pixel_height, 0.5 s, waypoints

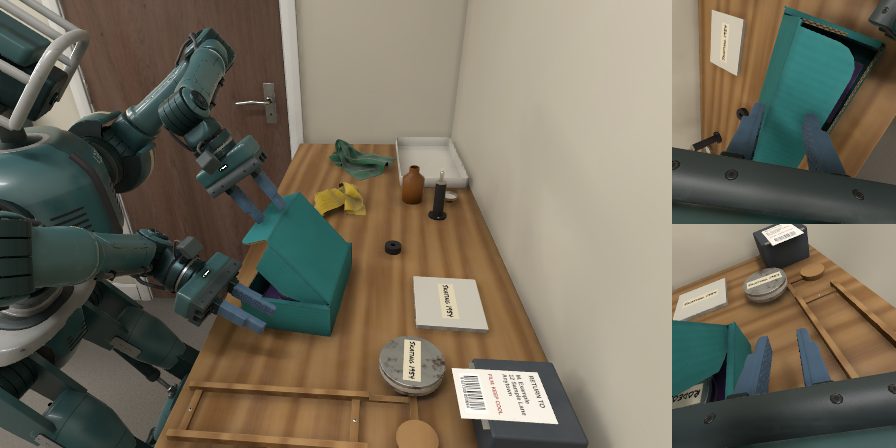R -123 447 481, 87 41 -28, -32 3 -95, 27. L -127 345 647, 56 83 -5, -83 56 7, 40. Base. Camera 539, -1 50 86, 100 2 0

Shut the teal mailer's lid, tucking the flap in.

R297319098522486534523 L268209193500500500500 B500500500
